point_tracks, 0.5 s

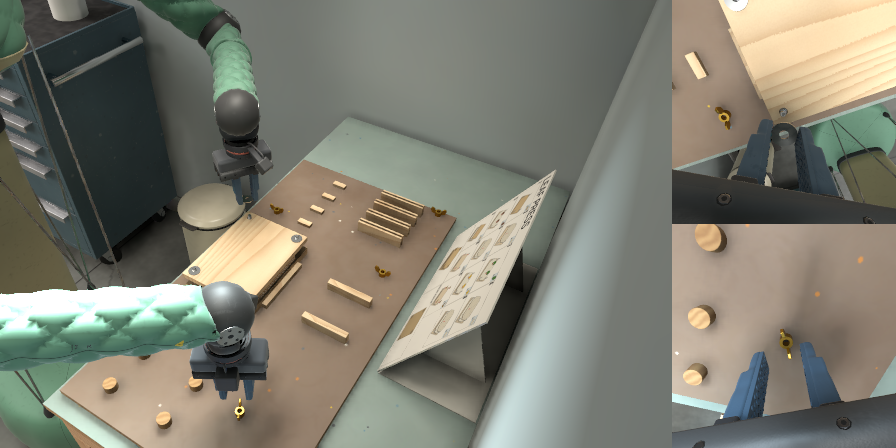R -164 274 880, -4 73 69, 100 3 2, 31. L -193 -60 1158, -3 73 69, -90 28 -33, 23. Base. Camera 888, 3 -72 -69
0: (228.1, 348.6, 0.798)
1: (219.8, 389.5, 0.880)
2: (251.0, 390.1, 0.881)
10: (240.7, 149.6, 1.076)
11: (236.4, 197.7, 1.151)
12: (255.4, 192.4, 1.166)
base: (0.000, 0.000, 0.000)

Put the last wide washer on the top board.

0: (228.3, 355.4, 0.799)
1: (219.8, 396.3, 0.880)
2: (251.2, 395.5, 0.883)
10: (241.7, 149.7, 1.077)
11: (238.6, 197.4, 1.153)
12: (255.0, 192.8, 1.166)
